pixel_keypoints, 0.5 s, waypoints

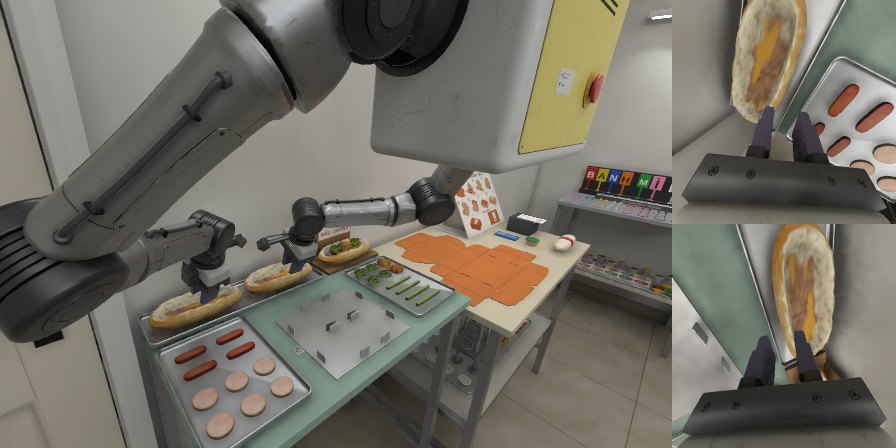R -121 111 873, -30 75 59, -59 -63 50, 27. L -297 152 710, -29 78 55, 74 55 -38, 26. Camera 514, 4 -93 -35

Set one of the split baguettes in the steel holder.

R464515511 L372560532373621534366599540
